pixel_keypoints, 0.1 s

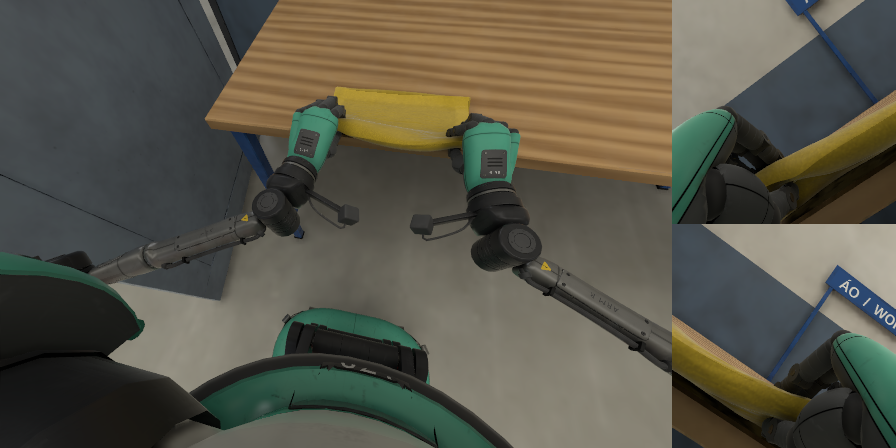R 217 -157 409, 8 -51 86, -2 -86 -51, 5, tips 16 34 125, 23 54 127, 3 53 126, -12 48 122, -28 49 109. L 7 -188 435, 32 -47 82, -16 83 53, 4, tips 15 -44 121, 15 -64 125, 3 -63 125, -13 -58 122, -28 -58 109. Base. Head 12 50. Camera 347, -6 -41 -91

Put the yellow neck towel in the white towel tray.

R661369434621359448625341454t501520494i497486495m501493497r500498499l500500500 L477343445502342454504326461t505470483i504526490m501513494r501502499l500499500 B500500500
